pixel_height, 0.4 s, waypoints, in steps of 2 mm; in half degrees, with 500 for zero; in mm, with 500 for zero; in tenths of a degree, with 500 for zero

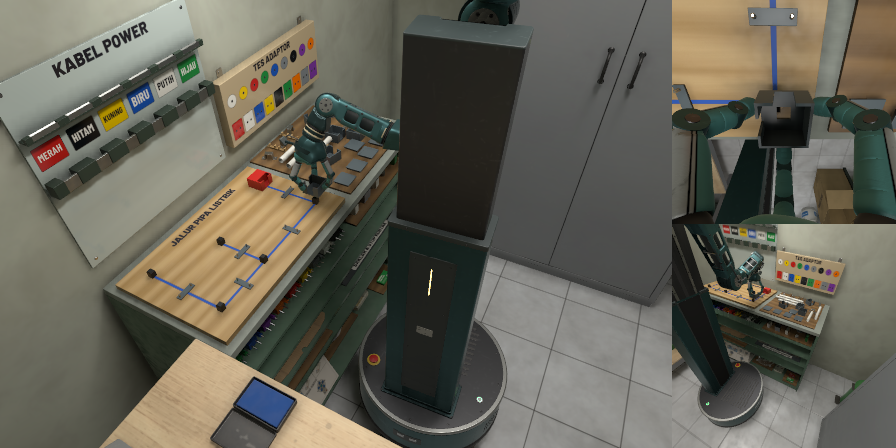R -117 884 1127, 0 100 1, 86 -1 51, 58, tips 0 -39 152, 34 19 152, -30 17 151. Base. Camera 1823, -4 68 73, 100 6 0

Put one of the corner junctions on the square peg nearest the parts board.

R313186465500500500485t500515496i481487493m515491495 B500500500
